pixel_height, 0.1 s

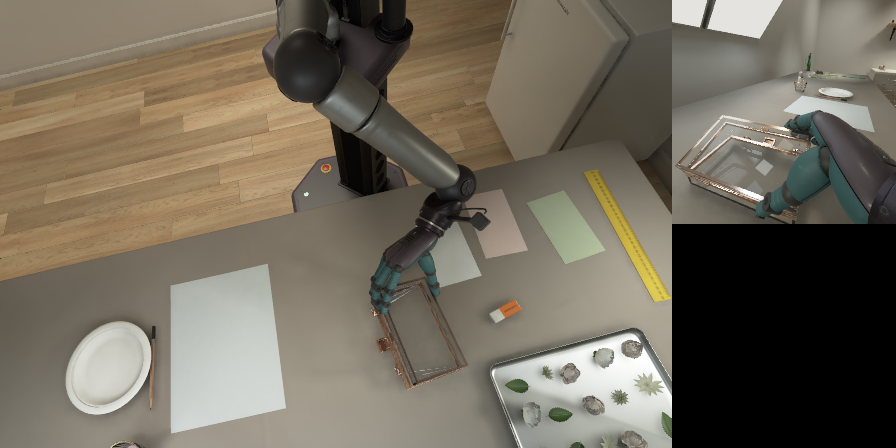R 56 762 211, -2 73 -69, -89 -33 -32, 96, tips 16 -15 122, 22 106 124, 4 105 125, -12 107 122, -28 99 105. Camera 829, -10 89 44, 99 11 0

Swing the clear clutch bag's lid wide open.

R413295076491500525494t495514503i500489503m500491501r500498501l500501500
